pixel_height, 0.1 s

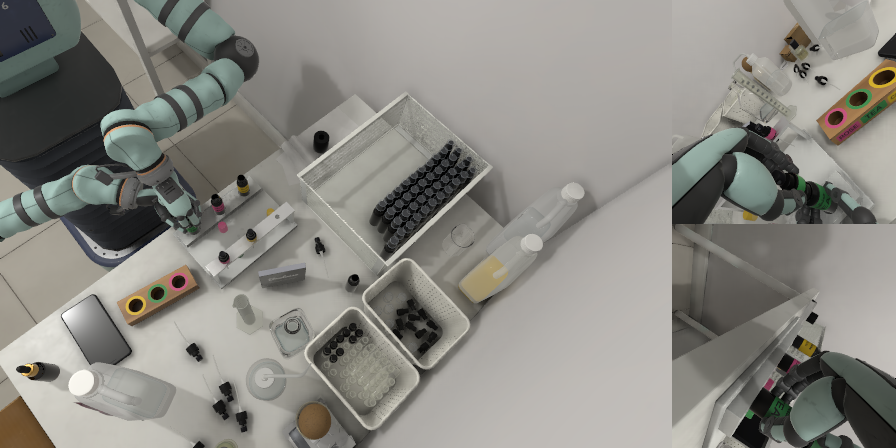R -229 882 358, 66 31 -68, 72 -1 70, 18, tips 13 21 105, 20 52 105, 6 52 105. L -227 828 348, 3 100 4, -70 -1 71, 14, tips 13 -24 104, 20 -50 106, 5 -51 105. Base. Camera 928, 9 92 38, 100 -9 0

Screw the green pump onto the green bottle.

R189222046500500500486t501512497i499495498m500495498 L185216099500500500486t502488497i499506498m500504498 B500500500
